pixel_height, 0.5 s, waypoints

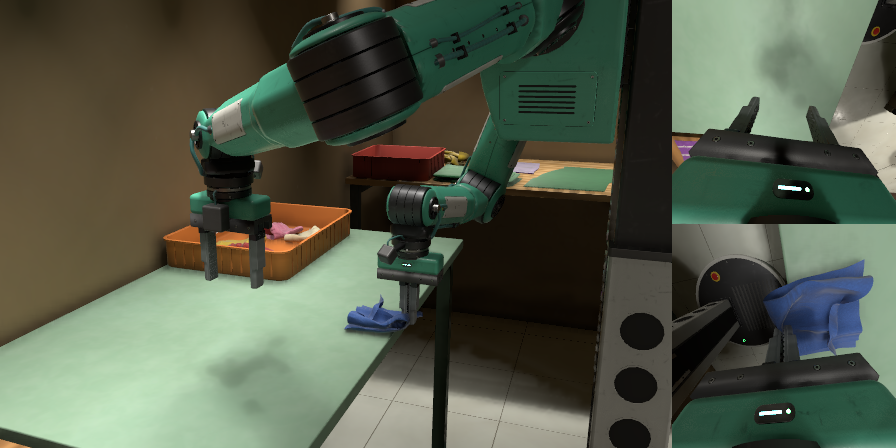R 129 471 1115, -1 100 0, -93 -1 38, 2. L -153 318 912, 0 100 0, 89 0 -45, 70. Base. Camera 489, 0 26 97, 100 1 0

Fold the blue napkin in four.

R410316018499500499515 L232274171 B500500500
